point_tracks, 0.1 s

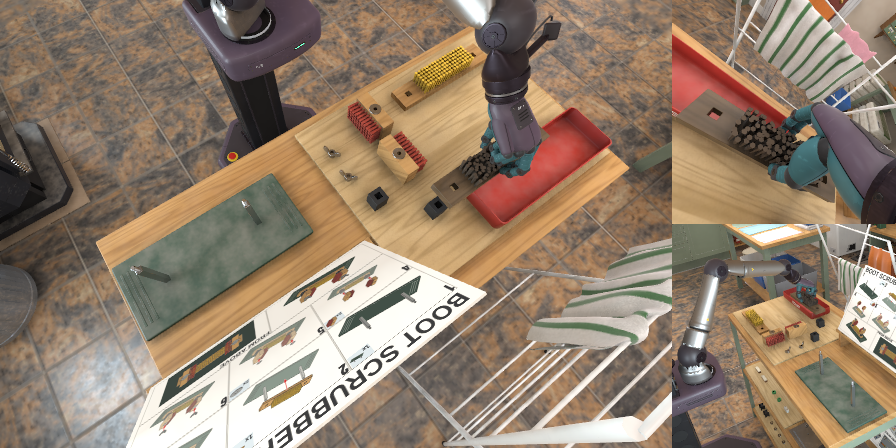R 310 -132 618, -1 31 95, 58 77 -25, 44, tips 15 17 124, 23 76 125, 6 76 125, -11 43 56, -22 42 51. Base. Camera 660, 1 -32 -95
0: (533.8, 115.0, 0.504)
1: (484.8, 142.6, 0.626)
2: (508.4, 166.7, 0.610)
3: (0.015, 0.017, 0.124)
4: (0.023, 0.076, 0.125)
5: (0.006, 0.076, 0.125)
6: (-0.011, 0.043, 0.056)
7: (-0.022, 0.042, 0.051)
base: (0.000, 0.000, 0.000)

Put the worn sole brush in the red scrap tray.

0: (570.7, 112.6, 0.516)
1: (518.6, 143.0, 0.636)
2: (537.0, 160.9, 0.624)
3: (0.018, 0.050, 0.115)
4: (0.022, 0.059, 0.122)
5: (0.006, 0.059, 0.120)
6: (-0.010, 0.042, 0.056)
